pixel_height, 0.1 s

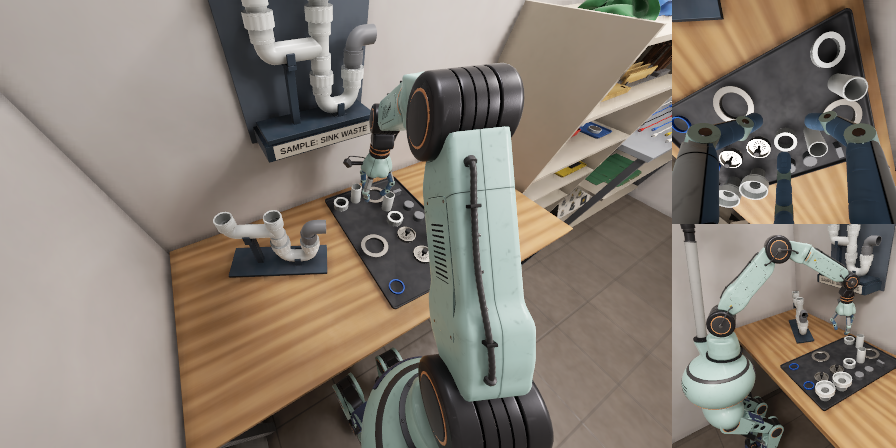R 121 551 589, -3 100 -2, 49 3 87, 55, tips 0 -36 146, 31 17 146, -31 18 146. Base. Camera 708, 0 78 63, 100 0 0

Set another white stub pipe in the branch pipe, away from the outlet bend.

R379191131502482498499t500501500i500500500m501499500 B500500500
